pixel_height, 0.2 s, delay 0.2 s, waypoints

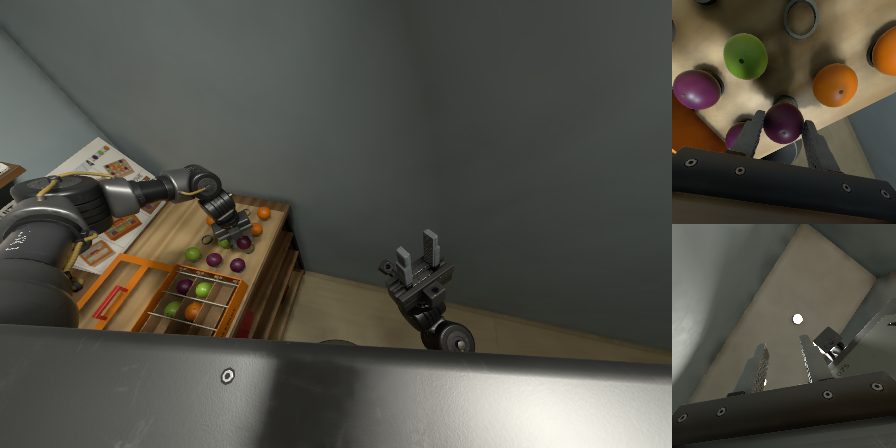R 122 299 158, -29 -94 19, -84 15 -51, 40. L -337 705 402, 0 100 0, 85 0 53, 48. Base. Camera 780, 0 83 56, 100 0 0

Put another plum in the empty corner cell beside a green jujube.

R417247482 L226252129499501500494 B500500500
